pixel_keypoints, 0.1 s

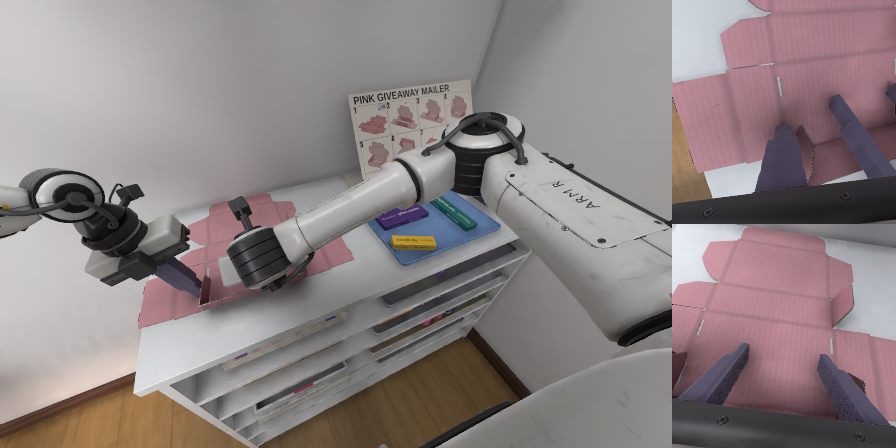R -153 86 547, -24 18 95, 93 -25 28, 92. L -268 131 492, 25 64 72, 89 -45 9, 0. Base. Head -22 42. Camera 448, 0 -74 -67

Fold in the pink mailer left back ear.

R430560524405576517458552519 L315543493362591501348600495 B500500500
